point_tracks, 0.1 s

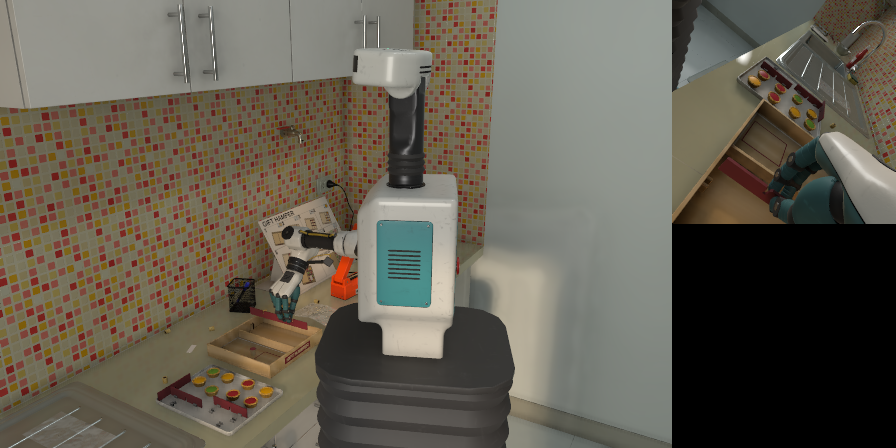R -143 279 1746, -2 97 23, -55 19 -82, 0, tips 15 40 124, 24 54 125, 7 54 125, -10 43 56, -22 42 51. Base. Camera 860, -2 -96 -29
0: (287.1, 278.2, 1.718)
1: (289.2, 315.2, 1.754)
2: (285.1, 317.3, 1.738)
3: (0.015, 0.040, 0.124)
4: (0.024, 0.054, 0.125)
5: (0.007, 0.054, 0.125)
6: (-0.010, 0.043, 0.056)
7: (-0.022, 0.042, 0.051)
base: (0.000, 0.000, 0.000)

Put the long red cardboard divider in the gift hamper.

0: (287.3, 280.5, 1.721)
1: (289.7, 317.1, 1.759)
2: (285.5, 319.4, 1.742)
3: (0.016, 0.053, 0.120)
4: (0.023, 0.050, 0.123)
5: (0.006, 0.048, 0.122)
7: (-0.021, 0.041, 0.051)
